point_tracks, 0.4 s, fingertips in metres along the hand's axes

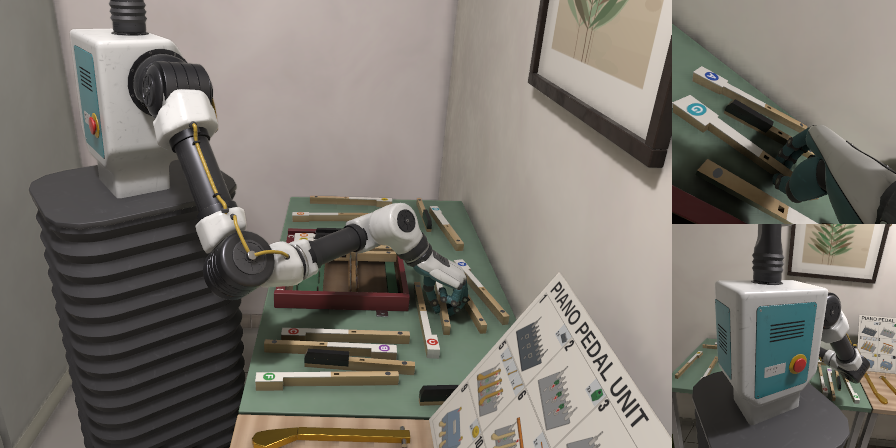R 219 171 1191, 2 91 41, 100 -1 -4, 8, tips 15 36 124, 24 59 125, 6 58 125, -10 40 63, -21 40 58. Base. Camera 665, 2 -91 -42
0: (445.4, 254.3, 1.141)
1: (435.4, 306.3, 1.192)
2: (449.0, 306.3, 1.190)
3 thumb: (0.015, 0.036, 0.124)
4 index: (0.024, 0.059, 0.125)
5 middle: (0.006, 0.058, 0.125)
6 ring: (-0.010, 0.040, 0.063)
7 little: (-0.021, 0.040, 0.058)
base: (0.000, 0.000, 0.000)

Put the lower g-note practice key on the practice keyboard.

0: (447.2, 236.0, 1.124)
1: (438.9, 289.5, 1.174)
2: (448.9, 289.5, 1.174)
3 thumb: (0.017, 0.051, 0.119)
4 index: (0.023, 0.051, 0.123)
5 middle: (0.006, 0.051, 0.122)
6 ring: (-0.010, 0.040, 0.060)
7 little: (-0.021, 0.040, 0.055)
